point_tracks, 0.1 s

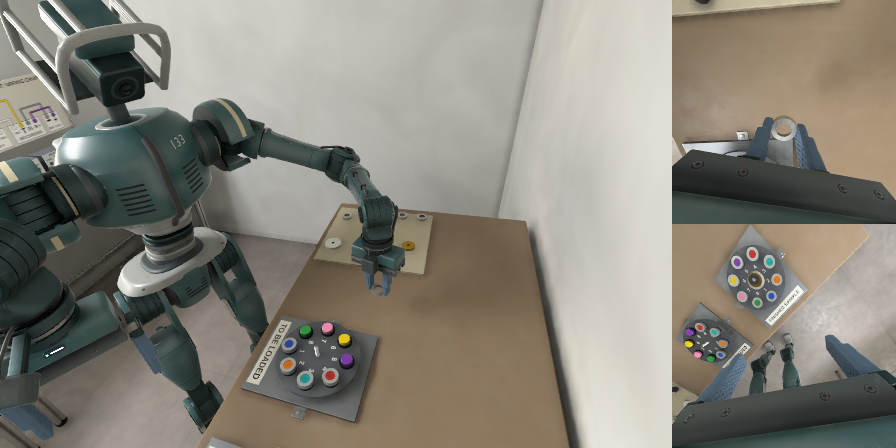R -283 203 417, 9 82 56, -78 41 -47, 110. L 100 147 814, 8 82 56, 82 26 -51, 32. Base. Camera 1542, -9 -82 -56
0: (44.8, 326.8, 0.349)
1: (156.0, 359.2, 0.447)
2: (36.9, 428.6, 0.386)
10: (376.4, 245.5, 0.746)
11: (387.1, 289.4, 0.801)
12: (367.8, 281.6, 0.827)
base: (0.000, 0.000, 0.000)

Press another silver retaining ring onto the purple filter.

0: (44.5, 326.8, 0.349)
1: (155.8, 359.2, 0.447)
2: (36.8, 428.7, 0.386)
10: (365.7, 261.0, 0.707)
11: (375.8, 305.3, 0.764)
12: (359.7, 298.2, 0.785)
